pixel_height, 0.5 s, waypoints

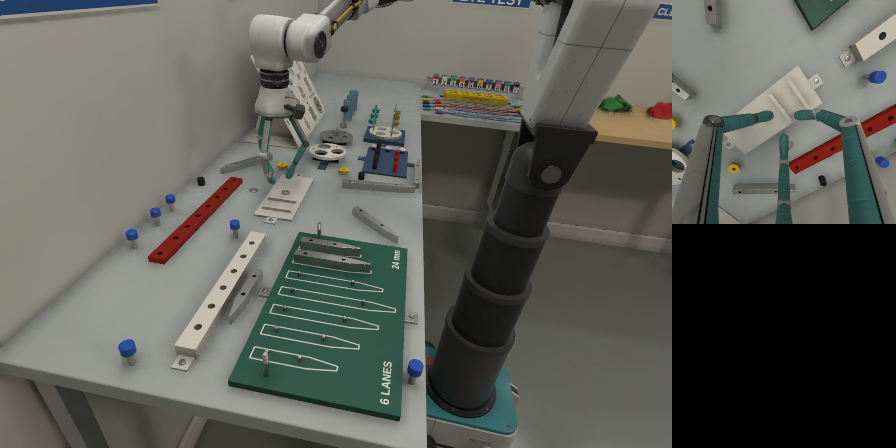R -111 397 822, 1 100 1, -97 1 -22, 37, tips 0 -25 199, 22 12 199, -21 12 199. Base. Camera 473, 4 54 84, 100 -7 0

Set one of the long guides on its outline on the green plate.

R255150075499577501501t500499500i500500500m500500500 B500500500
